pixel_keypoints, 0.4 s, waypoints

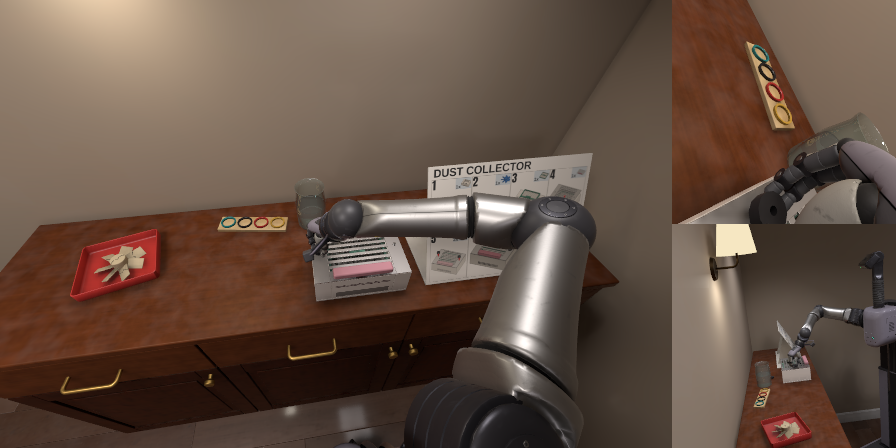R -41 60 675, 0 70 72, -53 -61 59, 18, tips 13 23 105, 20 54 105, 5 53 105, -9 36 47. Base. Head -33 46. Camera 1484, 0 -70 -72

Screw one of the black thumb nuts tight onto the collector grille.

R480483503484541508482530497t501516496i499492498m500494498r500500500 B500500500
